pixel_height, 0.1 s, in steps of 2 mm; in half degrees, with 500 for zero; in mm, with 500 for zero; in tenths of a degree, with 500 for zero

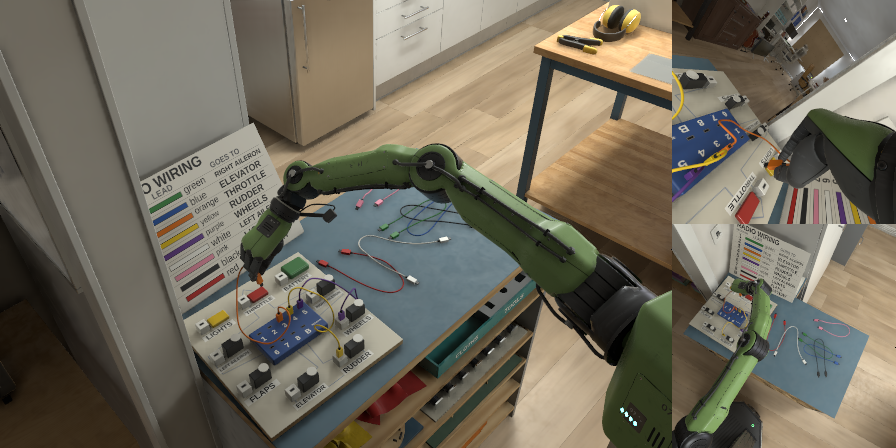R -204 931 919, -31 95 1, -56 -18 -81, 2, tips 14 35 124, 16 58 126, 7 45 62, -10 43 56. Base. Camera 1941, -3 66 75, 100 4 0

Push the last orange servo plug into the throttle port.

R249278494510509512498t502511496i502489496m500500500r500500500 B500500500
